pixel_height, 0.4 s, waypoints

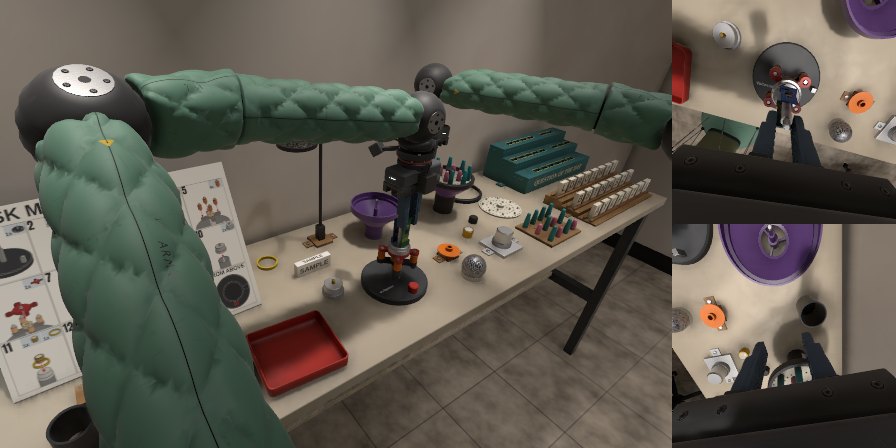R 232 413 942, 0 100 0, -58 0 81, 44. L 159 414 677, 2 100 -4, 78 0 63, 19. Camera 587, 2 54 84, 100 -4 0

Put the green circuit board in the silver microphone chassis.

R419166174500500500500 L406220171500500500481
